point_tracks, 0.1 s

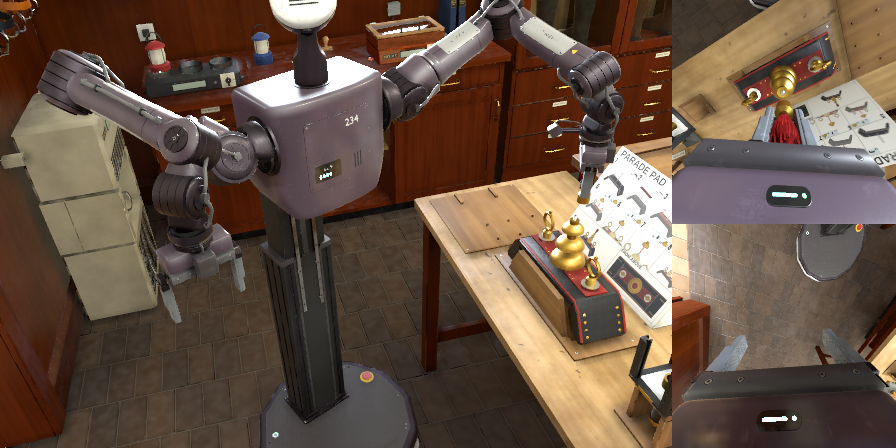R -217 126 999, 7 82 57, 81 -38 45, 110. L 572 -82 1351, 7 82 57, 31 -56 77, 28. Base. Camera 1061, -7 -82 -57
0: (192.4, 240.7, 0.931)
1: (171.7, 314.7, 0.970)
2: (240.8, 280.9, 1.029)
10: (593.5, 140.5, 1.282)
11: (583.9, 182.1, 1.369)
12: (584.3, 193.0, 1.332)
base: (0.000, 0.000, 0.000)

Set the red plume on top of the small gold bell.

0: (192.2, 239.7, 0.932)
1: (171.5, 313.7, 0.971)
2: (240.6, 280.1, 1.030)
10: (593.8, 143.1, 1.282)
11: (584.5, 187.8, 1.357)
12: (584.8, 192.3, 1.342)
